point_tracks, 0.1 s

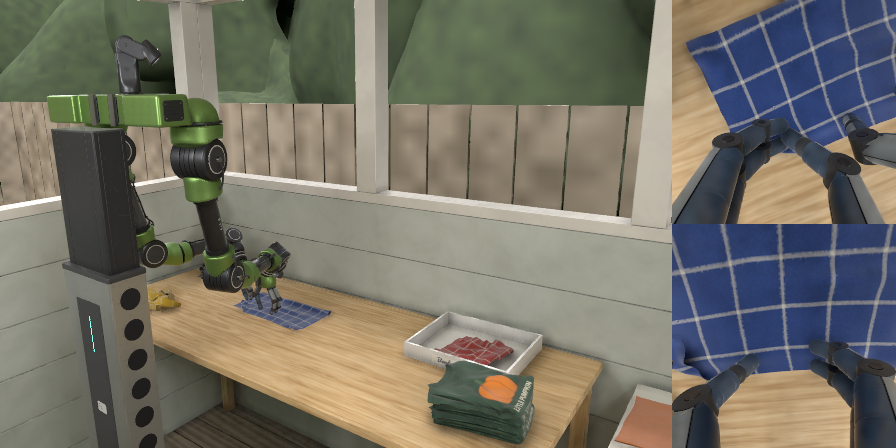R -263 319 2125, 3 97 24, 78 13 -61, 52, tips 0 -35 146, 12 34 147, -12 34 147. L -343 284 2205, 19 94 28, 42 18 -89, 0, tips 0 6 145, 12 -4 146, -12 -3 146. Base. Camera 1659, -2 -97 -25
0: (264.2, 276.9, 2.096)
1: (259.3, 304.6, 2.147)
2: (272.8, 308.8, 2.103)
3: (0.000, -0.035, 0.146)
4: (0.012, 0.034, 0.147)
5: (-0.012, 0.034, 0.147)
10: (241.2, 266.9, 2.172)
11: (249.2, 295.5, 2.196)
12: (247.8, 294.0, 2.214)
13: (0.000, 0.006, 0.145)
14: (0.012, -0.004, 0.146)
15: (-0.012, -0.003, 0.146)
base: (0.000, 0.000, 0.000)

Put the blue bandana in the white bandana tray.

0: (264.2, 279.5, 2.097)
1: (259.3, 307.1, 2.148)
2: (272.8, 311.4, 2.104)
3: (0.000, -0.036, 0.146)
4: (0.012, 0.035, 0.147)
5: (-0.012, 0.035, 0.147)
10: (241.2, 267.0, 2.172)
11: (249.2, 295.5, 2.196)
12: (247.8, 294.0, 2.214)
13: (0.000, 0.004, 0.144)
14: (0.012, -0.003, 0.145)
15: (-0.012, -0.001, 0.146)
